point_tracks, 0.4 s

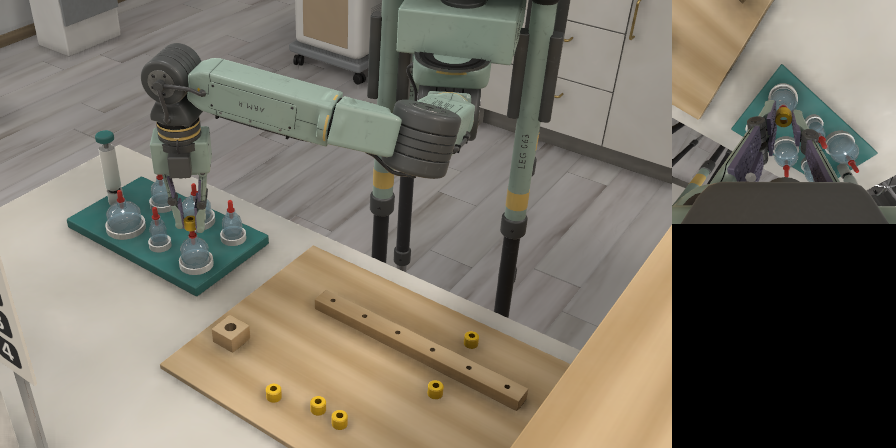R -231 -12 1332, 0 81 58, -100 4 -5, 19. Camera 883, 0 -81 -58
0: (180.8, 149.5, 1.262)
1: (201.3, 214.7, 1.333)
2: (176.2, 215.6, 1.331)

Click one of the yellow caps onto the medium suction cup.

0: (183.0, 160.7, 1.275)
1: (197.0, 224.9, 1.345)
2: (184.4, 225.4, 1.344)
